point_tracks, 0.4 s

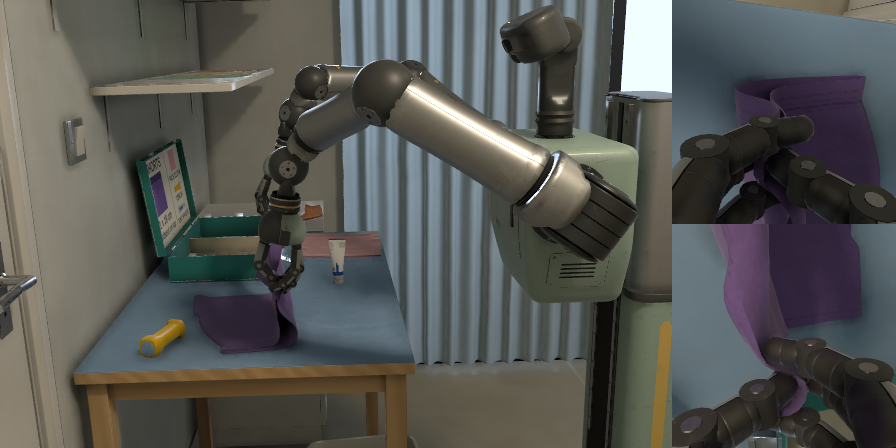R -144 -22 1611, -24 94 23, -97 -22 -13, 0, tips 0 -1 140, 23 -3 142, 0 14 148, -23 -8 139. L -116 117 1380, -11 97 23, -99 -10 -7, 0, tips 0 -1 139, 23 8 139, 0 -15 149, -23 1 143. Base. Camera 1352, -3 -97 -24
0: (283.6, 163.0, 1.583)
1: (276.1, 214.5, 1.612)
2: (267.5, 212.6, 1.610)
3: (0.000, -0.001, 0.140)
4: (0.023, -0.003, 0.142)
5: (0.000, 0.014, 0.148)
6: (-0.023, -0.008, 0.139)
10: (281.8, 223.5, 1.352)
11: (270.8, 282.2, 1.380)
12: (281.0, 283.1, 1.381)
13: (0.000, -0.001, 0.139)
14: (0.023, 0.008, 0.139)
15: (0.000, -0.015, 0.149)
16: (-0.023, 0.001, 0.143)
base: (0.000, 0.000, 0.000)

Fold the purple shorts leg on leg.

0: (292.3, 158.5, 1.583)
1: (287.9, 210.6, 1.612)
2: (279.2, 209.1, 1.610)
3: (0.000, 0.019, 0.127)
4: (0.023, -0.008, 0.139)
5: (0.000, -0.010, 0.138)
10: (288.4, 221.8, 1.352)
11: (278.3, 280.8, 1.379)
12: (288.5, 281.6, 1.381)
13: (0.000, -0.018, 0.128)
14: (0.023, 0.007, 0.139)
15: (0.000, 0.009, 0.138)
16: (-0.023, 0.008, 0.139)
